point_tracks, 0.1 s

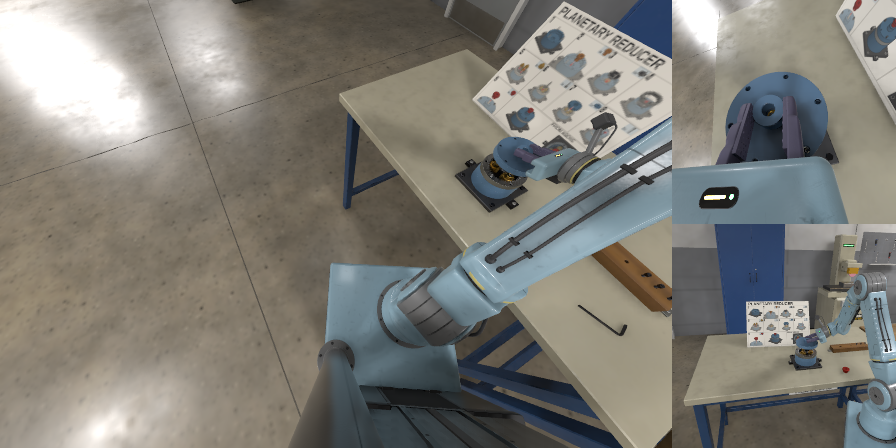R 490 -186 557, -32 -63 70, 94 -31 16, 33. Camera 1428, 0 -43 -90
0: (585.3, 171.1, 0.473)
1: (523.3, 151.1, 0.553)
2: (540.3, 145.7, 0.561)

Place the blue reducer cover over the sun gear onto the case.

0: (580.4, 174.3, 0.483)
1: (525.2, 152.5, 0.565)
2: (532.0, 150.3, 0.568)
